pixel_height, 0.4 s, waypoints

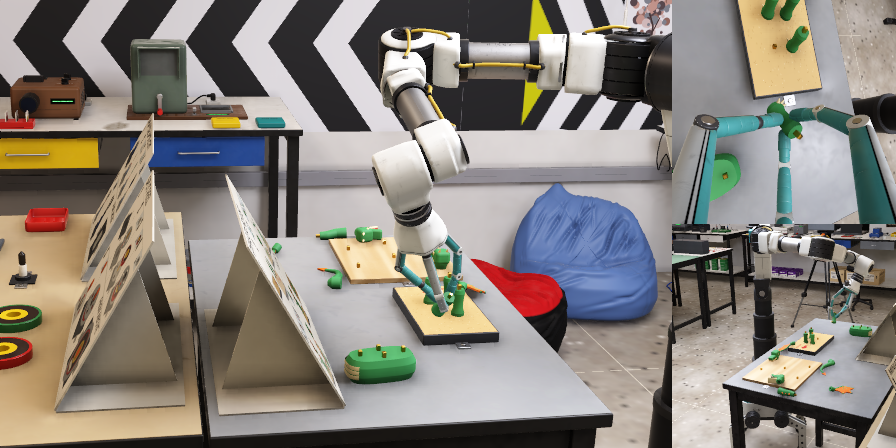R 196 602 1558, 31 85 43, 88 -8 -47, 12, tips 0 -8 196, 12 6 198, -13 8 199. Base. Camera 709, 1 29 96, 100 -3 0

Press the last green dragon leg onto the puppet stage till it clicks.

R438286090456443453516t500511496i459489480m541487480 B500500500
